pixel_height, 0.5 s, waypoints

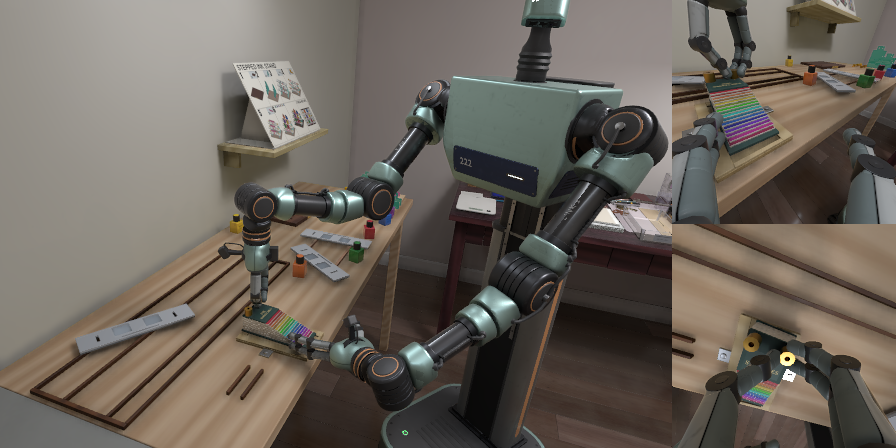R -150 545 840, 0 100 0, -6 0 100, 5, tips 0 -11 145, 12 11 146, -12 12 146. L 6 582 778, -50 21 84, 86 0 51, 126, tips 0 75 145, 12 -74 147, -12 -74 147. Base. Camera 615, 2 39 92, 100 -5 0

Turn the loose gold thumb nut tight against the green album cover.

R256298070500595500495t500510496i500493497m500493498 L324331033500499499500t500500500i500501500m500500500 B500500500
